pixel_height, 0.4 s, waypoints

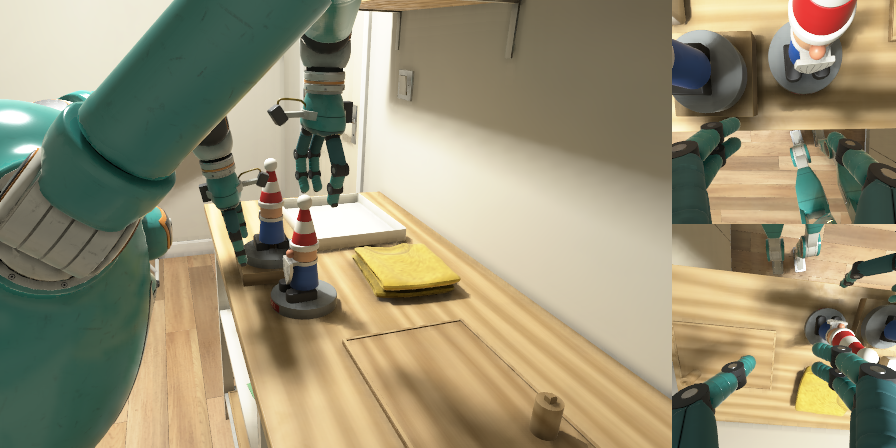R -16 220 732, 0 100 1, -47 -1 88, 59, tips 0 -39 146, 12 37 146, -12 37 147. L -173 374 862, 18 98 10, 25 6 -97, 92, tips 0 55 145, 12 -54 147, -12 -54 147. Base. Camera 499, 1 35 93, 100 -3 0

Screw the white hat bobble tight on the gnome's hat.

R320188278499500500501t500500500i500500500m500501500 L235241130498499504501t500500500i500500500m500500500 B500500500
